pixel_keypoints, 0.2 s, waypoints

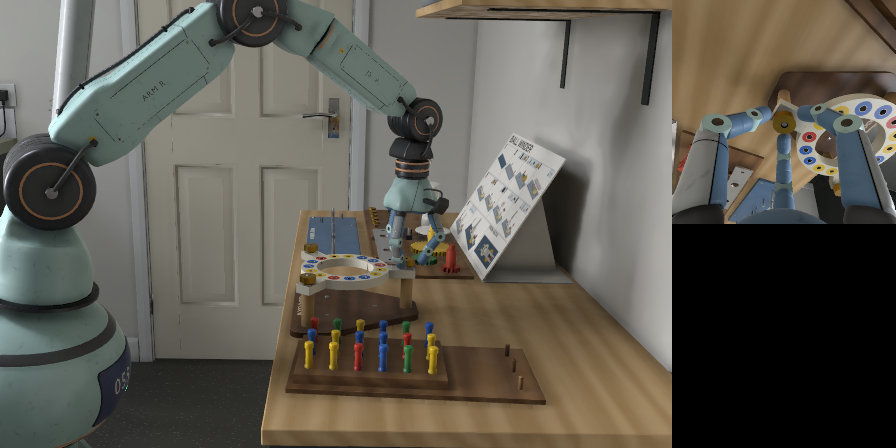R 131 60 1278, -2 97 25, -100 -2 1, 35, tips 0 -25 146, 22 13 147, -23 13 147. Base. Camera 485, 2 -97 -25

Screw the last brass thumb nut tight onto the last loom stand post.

R574452500586547506554549494t500500500i500500500m500500500 B500500500
